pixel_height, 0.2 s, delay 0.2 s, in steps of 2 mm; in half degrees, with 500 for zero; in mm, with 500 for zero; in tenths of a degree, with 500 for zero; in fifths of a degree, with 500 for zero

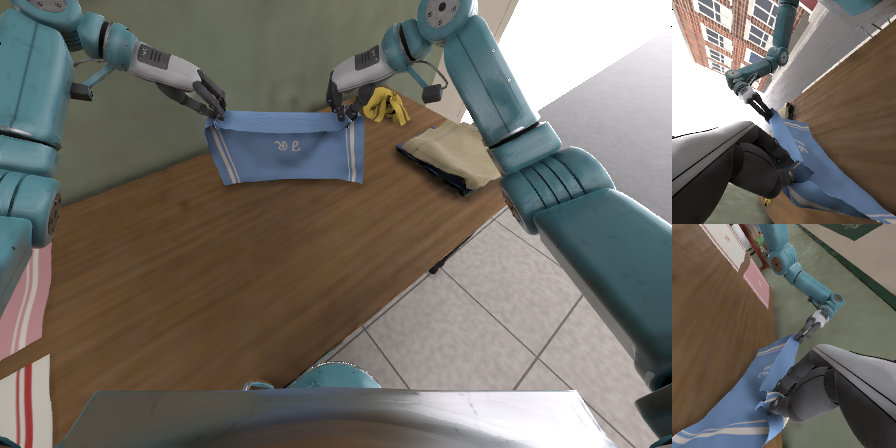R 16 253 461, -18 92 36, -98 -17 -6, 0, tips 14 36 125, 21 49 125, 4 52 127. L -259 253 464, 19 92 35, -98 17 10, 0, tips 18 -45 121, 21 -60 126, 4 -55 125. Base. Head 0 55. Camera 1278, 0 82 57, 100 0 0

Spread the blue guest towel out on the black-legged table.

R343084535511498506500t506542478i497476486m501484491 L207083534511501494500t502472484i498528486m500511494 B500500500
